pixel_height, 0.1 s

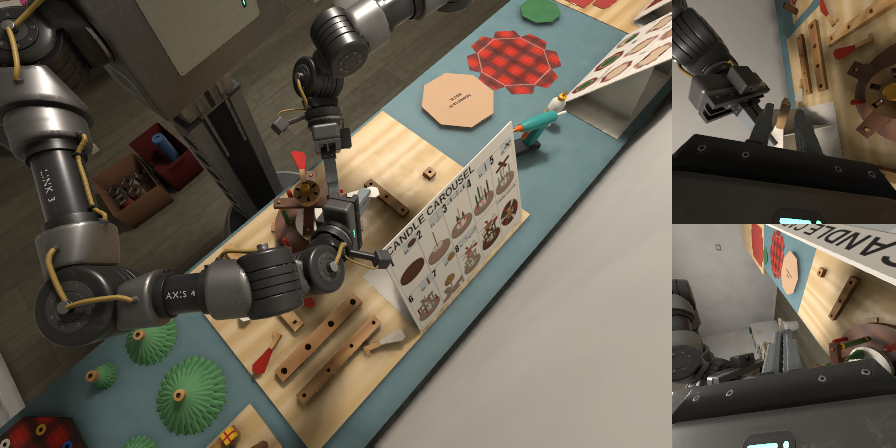R 12 576 319, 40 40 83, 5 89 -45, 2. L -45 574 332, 10 55 -83, -7 83 55, 29. Base. Camera 877, -7 91 41, 100 7 0

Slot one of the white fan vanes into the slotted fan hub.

R363195301500500500498 L333192301500500500500
